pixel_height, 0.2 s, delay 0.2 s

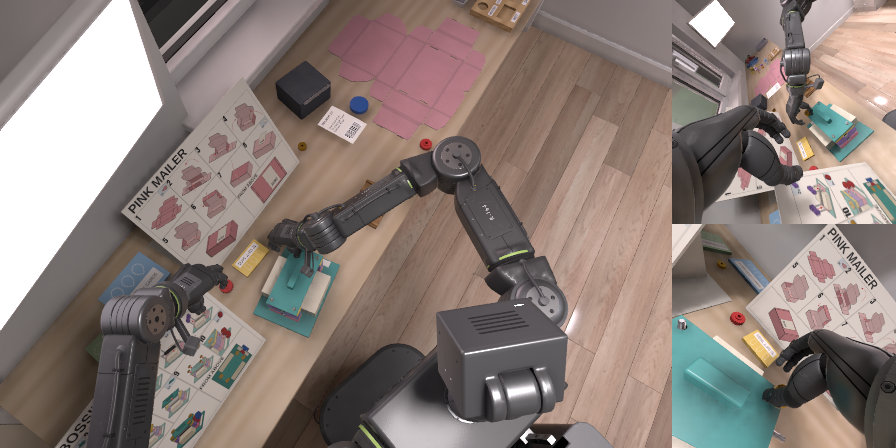R -95 1063 376, 0 100 -1, -92 1 39, 33, tips 15 12 105, 20 58 105, 4 59 106, -8 34 52, -18 34 47. L -210 854 211, 0 100 0, -49 -1 -87, 40, tips 12 -13 104, 20 -66 105, 6 -66 105, -8 -34 55, -18 -33 50. Base. Camera 1178, 2 92 38, 100 -2 0

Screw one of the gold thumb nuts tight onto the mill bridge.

R283242114500500500488t497512499i500499500m500500500r500500500l500500500 L209295324500500500499t500501500i500500500m500500500r500500500l500500500 B500500500
